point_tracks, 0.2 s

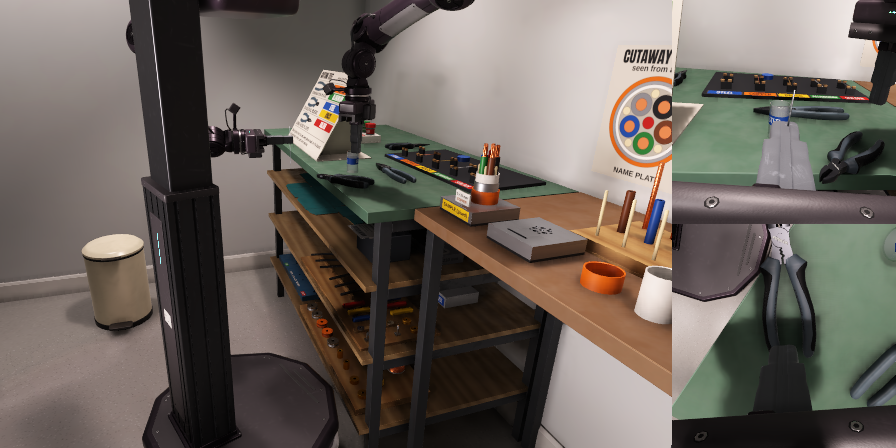R 52 -196 1202, -2 94 35, 49 -30 82, 0. L -132 -235 1293, 97 -7 23, 24 34 -91, 0. Base. Camera 1187, 2 -94 -35
0: (356.5, 99.6, 1.160)
1: (353.2, 147.9, 1.194)
2: (356.7, 146.6, 1.210)
10: (244.0, 140.0, 1.265)
11: (288.3, 139.3, 1.283)
12: (287.3, 138.0, 1.302)
base: (0.000, 0.000, 0.000)

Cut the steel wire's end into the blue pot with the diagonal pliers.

0: (356.4, 99.6, 1.160)
1: (353.2, 147.9, 1.194)
2: (356.7, 146.7, 1.210)
10: (244.6, 150.3, 1.276)
11: (288.4, 149.7, 1.295)
12: (287.4, 148.3, 1.313)
